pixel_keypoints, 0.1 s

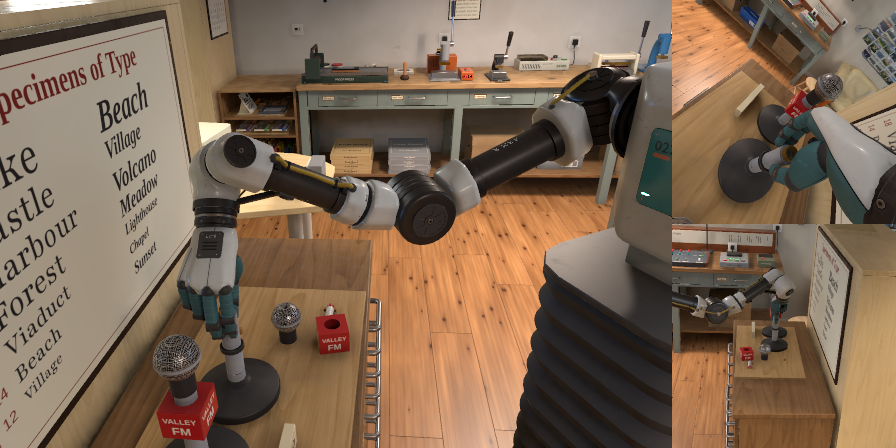R -154 142 723, 4 89 45, -4 45 -89, 24, tips 15 24 124, 23 63 125, 7 63 125, -10 40 66, -21 39 60. Base. Camera 597, -3 -89 -45

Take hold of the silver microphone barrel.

R381537500396632498390659503t500500500i500496500m500496500r500500500l500500500 B500500500
